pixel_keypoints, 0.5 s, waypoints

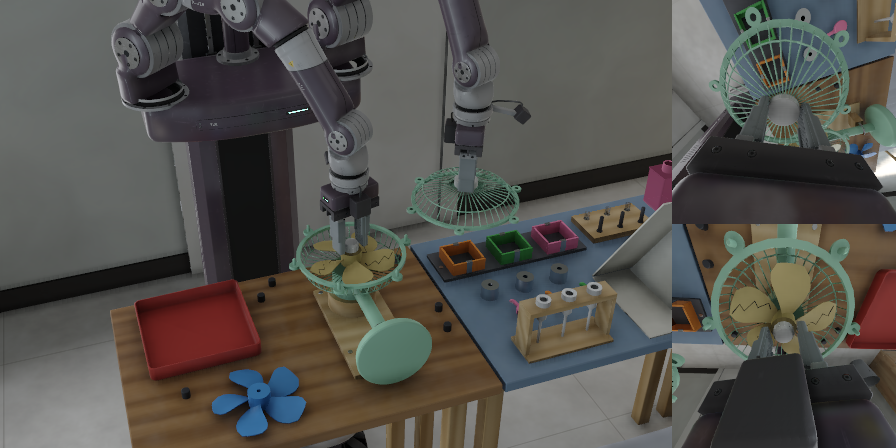R 26 32 1552, 2 83 56, -85 31 -42, 38. L 243 -85 1580, 2 82 57, -20 56 -80, 42. Base. Camera 1792, -3 -83 -56

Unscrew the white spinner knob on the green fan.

R512441500527532483501517517 L634344500628441502631420497 B501499500
